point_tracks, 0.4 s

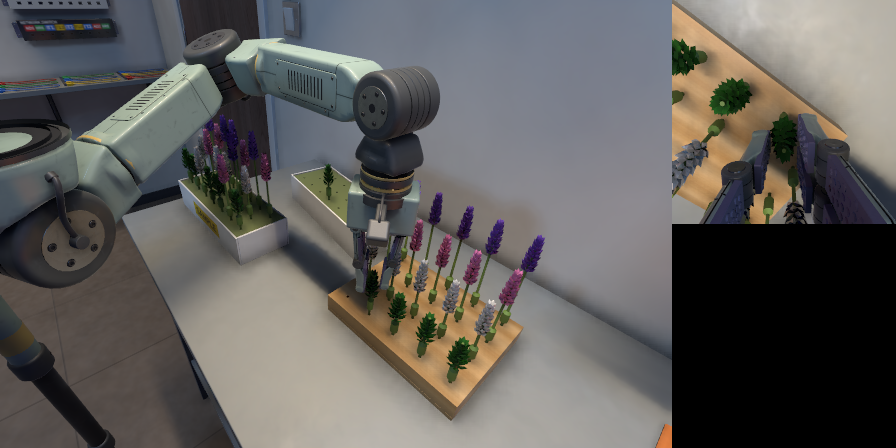R 56 75 496, -3 82 57, -98 -14 15, 20. Base. Camera 461, 2 -82 -56
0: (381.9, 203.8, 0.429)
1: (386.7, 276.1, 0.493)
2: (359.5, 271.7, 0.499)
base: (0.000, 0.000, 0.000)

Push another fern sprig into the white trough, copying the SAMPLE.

0: (381.0, 167.6, 0.407)
1: (384.6, 247.9, 0.472)
2: (359.4, 244.2, 0.477)
